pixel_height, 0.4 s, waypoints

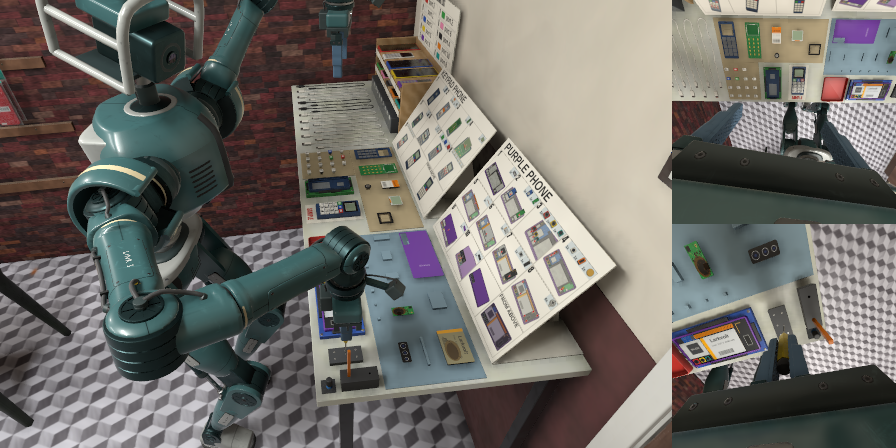R 6 678 485, 0 100 0, 4 0 -100, 13. L 3 375 1029, 0 100 0, -11 0 -99, 110. Base. Camera 776, -1 65 76, 100 2 0

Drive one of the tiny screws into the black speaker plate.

R331300111500464500487 L339061400 B500500500
